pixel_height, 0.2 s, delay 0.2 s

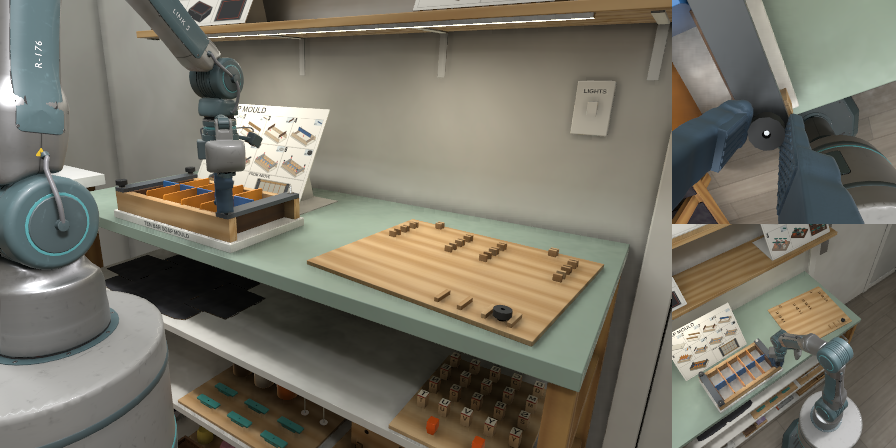R -224 260 931, 0 100 0, 30 0 -95, 27. Base. Camera 359, 0 30 95, 100 -1 0

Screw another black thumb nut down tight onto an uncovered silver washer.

R219205099500594501473 B500500500
